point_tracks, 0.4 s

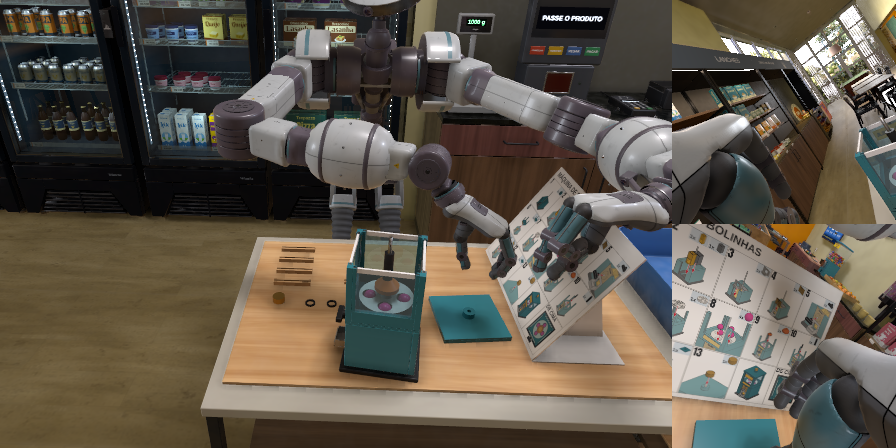R 315 89 1063, 5 88 48, 89 18 -42, 42, tips 21 26 153, 34 89 155, 9 89 154. L 335 65 763, -54 80 26, 78 36 51, 2, tips 22 -42 153, 24 -75 155, 9 -54 93. Base. Camera 764, 1 -87 -50
0: (485.1, 215.1, 1.006)
1: (465.4, 260.9, 1.076)
2: (494.5, 267.1, 1.050)
3: (0.021, 0.026, 0.153)
4: (0.034, 0.089, 0.155)
5: (0.009, 0.089, 0.154)
10: (602.4, 202.3, 0.731)
11: (553.8, 267.0, 0.768)
12: (545.8, 262.4, 0.757)
13: (0.022, -0.042, 0.153)
14: (0.024, -0.075, 0.155)
15: (0.009, -0.054, 0.093)
base: (0.000, 0.000, 0.000)

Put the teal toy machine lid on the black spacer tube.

0: (483.7, 244.5, 1.038)
1: (461.4, 285.7, 1.110)
2: (489.2, 293.5, 1.087)
3: (0.021, 0.027, 0.153)
5: (0.009, 0.090, 0.155)
10: (602.5, 202.1, 0.731)
11: (553.9, 266.9, 0.768)
12: (545.8, 262.3, 0.756)
13: (0.022, -0.041, 0.153)
14: (0.024, -0.074, 0.155)
